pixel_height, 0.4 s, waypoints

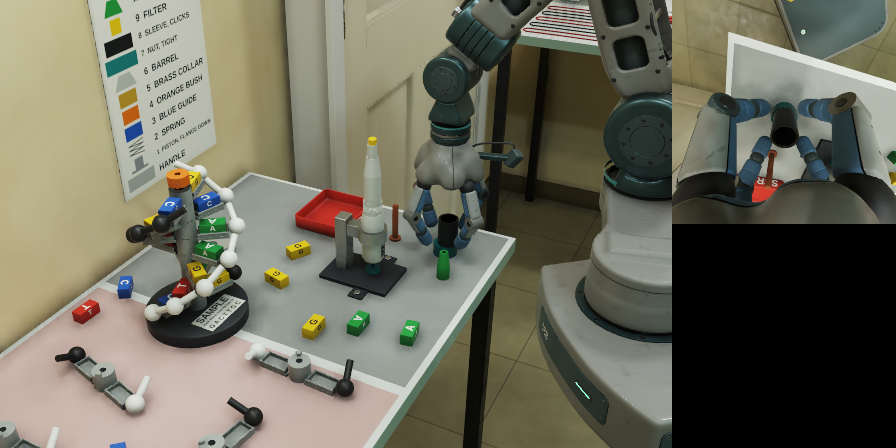R 156 681 1102, 0 100 0, -86 0 -51, 56, tips 0 -37 158, 37 0 157, 0 38 157, -38 0 157. Base. Camera 727, -2 52 86, 100 3 0

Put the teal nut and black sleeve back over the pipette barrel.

R444241020500500500501i501500500m500500500r500500500 B501500500
